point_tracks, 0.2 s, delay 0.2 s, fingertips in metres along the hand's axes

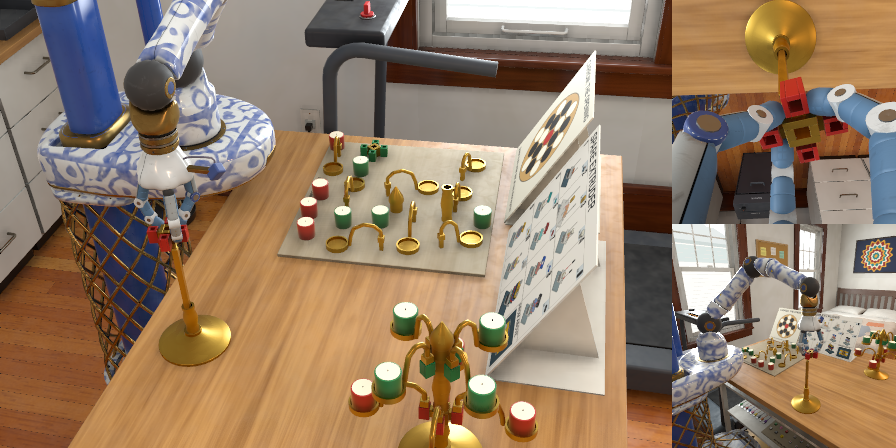R -265 3 1388, 4 83 56, -72 41 -56, 23, tips 0 -8 145, 23 12 146, -22 11 145. Base. Camera 1050, -6 -81 -58
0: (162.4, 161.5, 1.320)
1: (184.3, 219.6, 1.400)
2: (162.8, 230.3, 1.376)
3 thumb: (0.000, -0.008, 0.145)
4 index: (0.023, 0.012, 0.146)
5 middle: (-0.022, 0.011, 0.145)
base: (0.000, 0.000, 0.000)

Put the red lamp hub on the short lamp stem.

0: (168.9, 168.9, 1.342)
1: (185.4, 228.1, 1.416)
2: (171.7, 234.8, 1.400)
3 thumb: (0.000, 0.000, 0.141)
4 index: (0.009, 0.003, 0.139)
5 middle: (-0.008, 0.004, 0.139)
